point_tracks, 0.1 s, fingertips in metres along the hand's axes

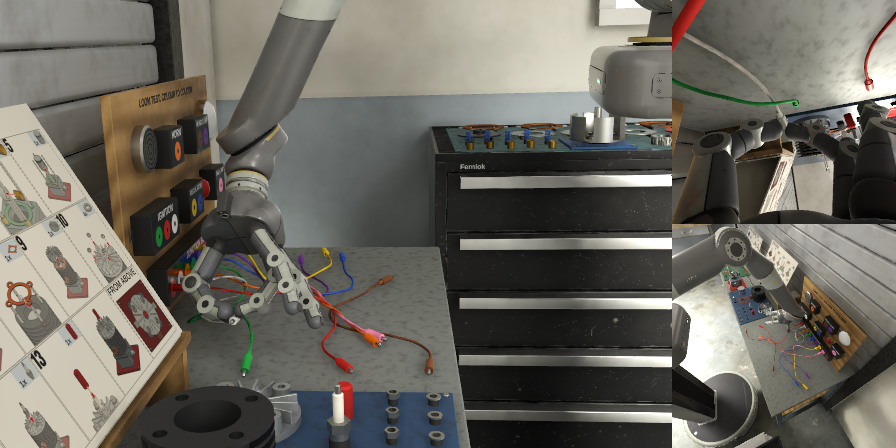R -134 119 986, -4 89 -46, 94 -13 -31, 2, tips 0 -14 160, 30 103 173, 0 12 159, -30 97 175. Base. Camera 411, -3 -97 -24
0: (241.0, 232.4, 1.042)
1: (224.8, 315.4, 0.990)
2: (240.0, 313.9, 0.983)
3 thumb: (0.000, -0.014, 0.160)
4 index: (0.030, 0.103, 0.173)
5 middle: (0.000, 0.012, 0.159)
6 ring: (-0.030, 0.097, 0.175)
base: (0.000, 0.000, 0.000)

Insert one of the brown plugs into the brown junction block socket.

0: (257.4, 231.7, 1.038)
1: (244.6, 314.8, 0.984)
2: (258.1, 312.7, 0.977)
3 thumb: (0.000, 0.000, 0.150)
4 index: (0.030, 0.100, 0.174)
5 middle: (0.000, -0.003, 0.151)
6 ring: (-0.030, 0.095, 0.176)
